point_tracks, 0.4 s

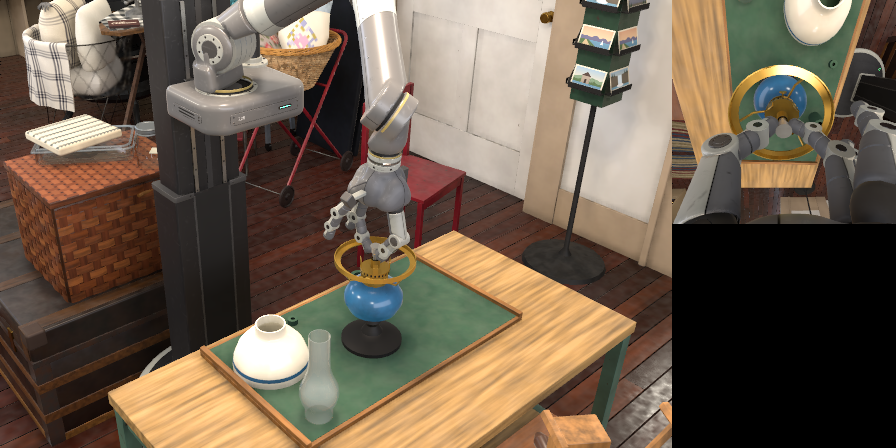R 74 43 1402, -6 85 53, -69 -42 59, 12, tips 0 -19 175, 30 95 176, 0 16 178, -30 95 176. Camera 950, 2 -87 -48
0: (379.9, 190.8, 1.339)
1: (380.1, 249.2, 1.393)
2: (368.1, 242.1, 1.412)
3: (0.000, -0.019, 0.175)
4: (0.030, 0.095, 0.176)
5: (0.000, 0.016, 0.178)
6: (-0.030, 0.095, 0.176)

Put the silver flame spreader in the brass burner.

0: (379.7, 194.4, 1.344)
1: (377.7, 251.2, 1.401)
2: (370.2, 246.7, 1.413)
3: (0.000, -0.011, 0.173)
5: (0.000, 0.004, 0.173)
